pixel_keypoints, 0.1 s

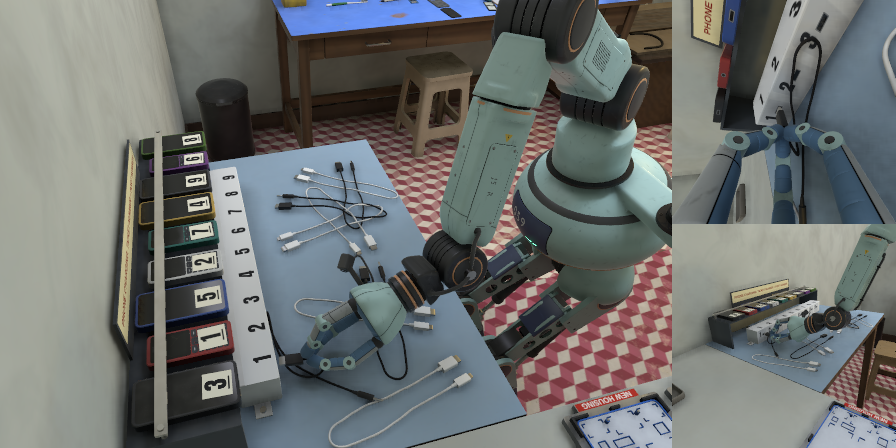R -34 190 739, -84 54 -5, 41 68 61, 0, tips 0 -8 146, 6 4 145, -7 3 145. Base. Camera 672, 0 -75 -66

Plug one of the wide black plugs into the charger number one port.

R542628499t500503499i491495494m507497496 B500500500
